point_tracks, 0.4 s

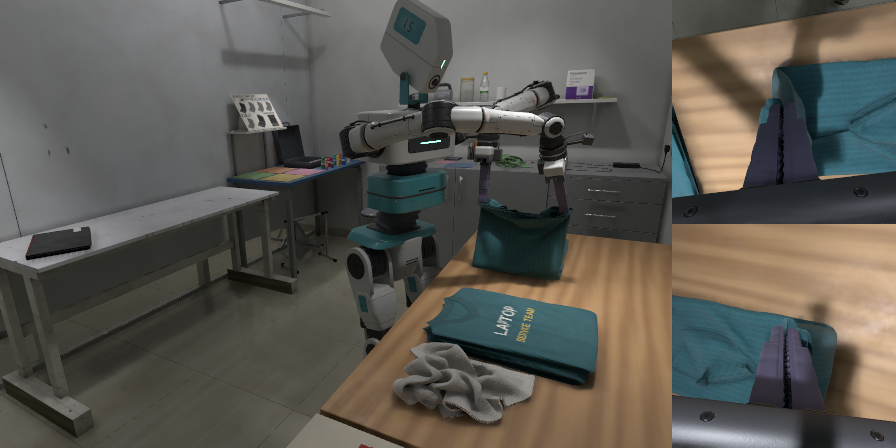R 667 -51 1257, 38 82 42, -45 57 -69, 3. L 474 -82 1385, -1 98 20, 51 -17 84, 2. Base. Camera 554, -4 -96 -28
0: (556.3, 169.8, 1.206)
1: (563.4, 203.5, 1.265)
2: (562.9, 207.7, 1.249)
10: (485.1, 160.0, 1.361)
11: (482.7, 197.2, 1.395)
12: (481.2, 198.0, 1.376)
base: (0.000, 0.000, 0.000)

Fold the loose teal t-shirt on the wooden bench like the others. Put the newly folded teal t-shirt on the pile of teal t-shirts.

0: (556.5, 170.1, 1.212)
1: (563.6, 203.3, 1.272)
2: (563.1, 207.1, 1.258)
10: (486.2, 159.9, 1.370)
11: (483.5, 197.0, 1.401)
12: (482.1, 197.6, 1.384)
